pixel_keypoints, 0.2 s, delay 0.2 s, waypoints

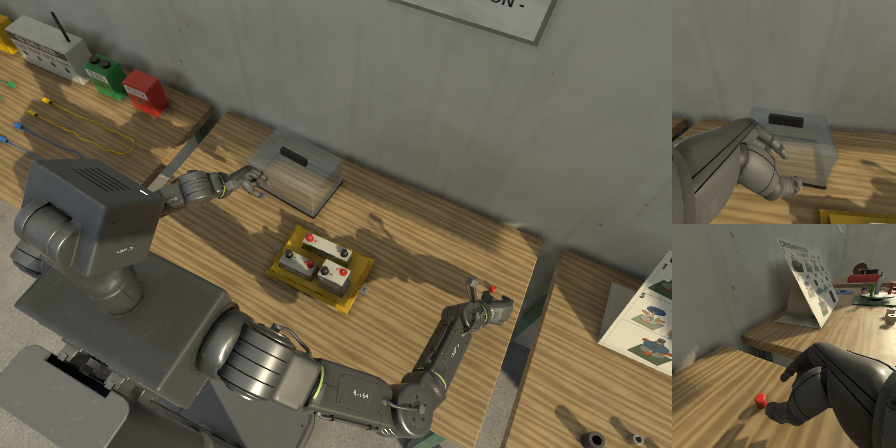R 416 187 1211, 20 -23 95, 96 24 -14, 19, tips 12 18 105, 12 61 105, 5 36 62, -8 34 55, -17 33 50. L -188 -94 1237, 69 43 58, -11 86 -50, 16, tips 13 -19 105, 13 -59 106, 5 -37 62, -8 -34 55, -18 -33 50. Base. Camera 1187, 0 -50 -86

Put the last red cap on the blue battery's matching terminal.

R663631511648600511666606510t500500500i499501500m500500500r500501499l500500500 L392412501428456499430436502t500500500i500500500m500500499r500500499l500500498 B500500500
